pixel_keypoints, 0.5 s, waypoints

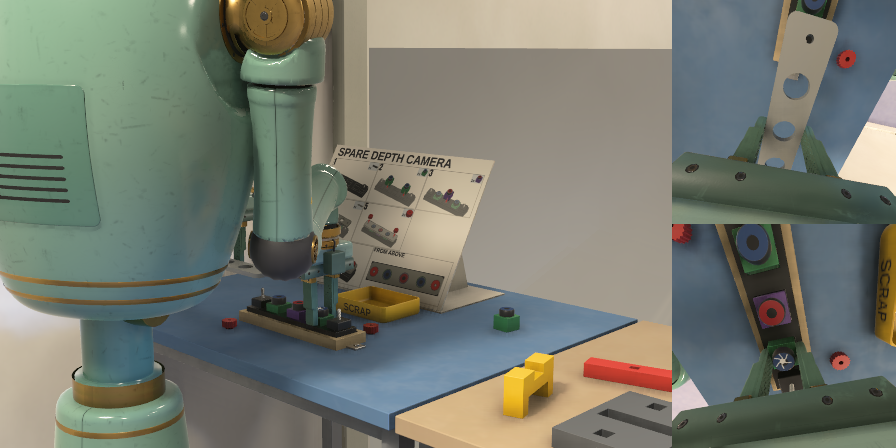R -25 152 1667, 2 98 18, 72 -13 68, 31. L -200 68 1839, 0 98 18, -72 12 -68, 45. Base. Camera 496, -1 -98 -18

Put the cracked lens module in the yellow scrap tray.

R483508498480615504488612492 L390458500379557502403550498
